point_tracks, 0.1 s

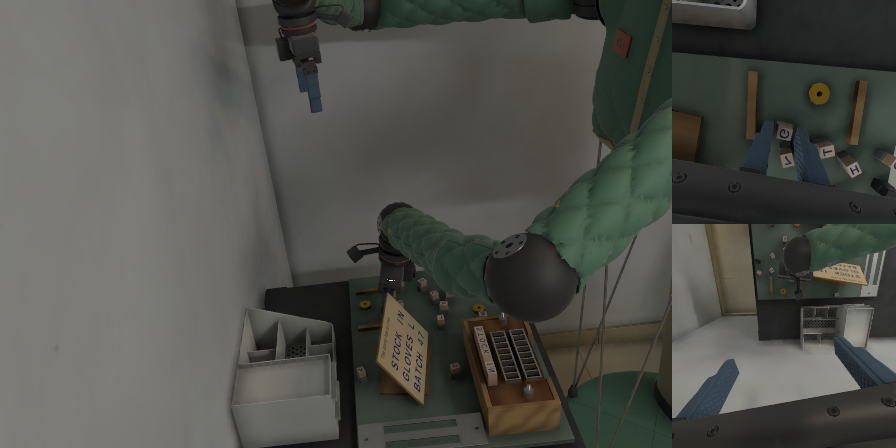R -49 -242 1269, 13 85 51, 21 48 -85, 110. L 110 174 1476, -8 84 54, 13 -53 84, 25. Camera 961, -13 -85 -51
0: (298.5, 30.5, 1.208)
1: (302.8, 83.7, 1.325)
2: (315.4, 105.6, 1.214)
10: (392.5, 258.3, 1.412)
11: (386.1, 296.5, 1.495)
12: (384.7, 309.4, 1.458)

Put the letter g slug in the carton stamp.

0: (298.7, 30.4, 1.208)
1: (302.9, 83.6, 1.325)
2: (315.6, 105.5, 1.214)
10: (392.5, 258.8, 1.412)
11: (385.9, 299.2, 1.489)
12: (384.9, 307.8, 1.464)
